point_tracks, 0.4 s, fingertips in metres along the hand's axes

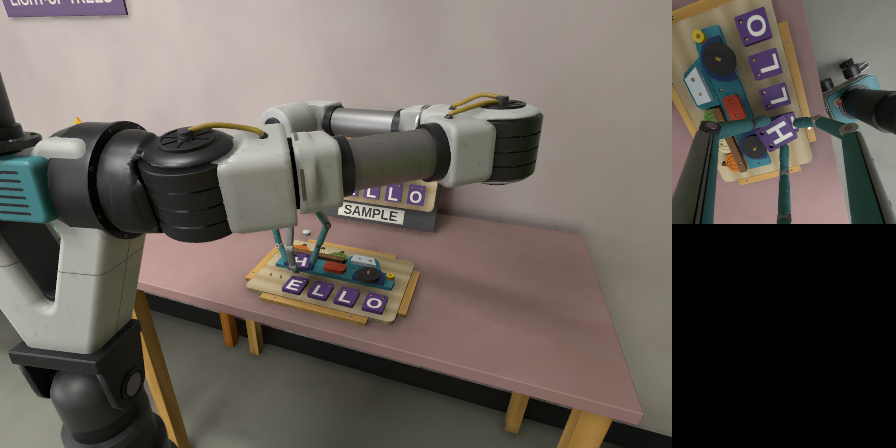R -79 82 841, 2 88 47, -92 20 -33, 43, tips 0 -30 200, 20 11 198, -26 16 199. Base. Camera 546, -1 -88 -47
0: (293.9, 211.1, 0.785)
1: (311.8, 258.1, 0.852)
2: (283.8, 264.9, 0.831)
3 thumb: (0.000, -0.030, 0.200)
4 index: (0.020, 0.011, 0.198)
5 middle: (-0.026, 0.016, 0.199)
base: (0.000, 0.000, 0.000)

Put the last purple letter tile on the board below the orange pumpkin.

0: (261.2, 222.0, 0.814)
1: (277.6, 268.9, 0.873)
2: (255.9, 270.8, 0.868)
3 thumb: (0.000, -0.025, 0.199)
5 middle: (-0.021, 0.010, 0.198)
